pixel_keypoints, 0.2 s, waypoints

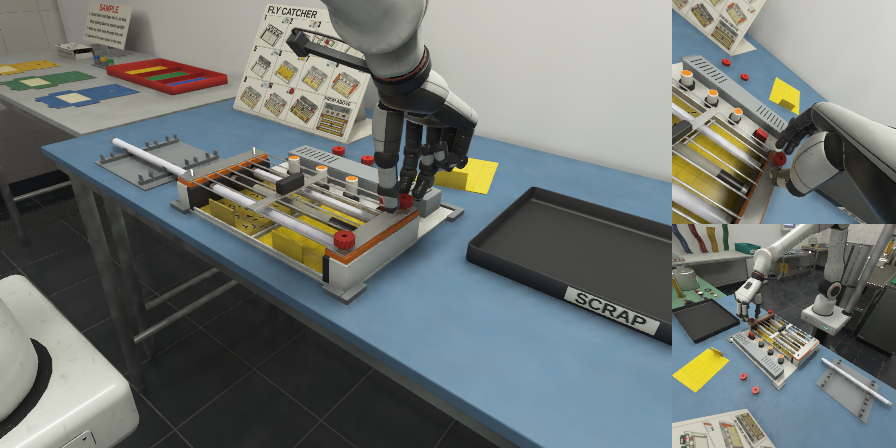R 96 -46 659, -3 86 50, 60 -39 70, 35, tips 21 38 177, 34 95 178, 9 95 178, -14 57 93, -30 55 84. Base. Camera 380, 1 -86 -50

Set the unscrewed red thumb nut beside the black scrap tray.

R574327501554457507576443494t499500500i500499500r500500500l500500500 B500500500
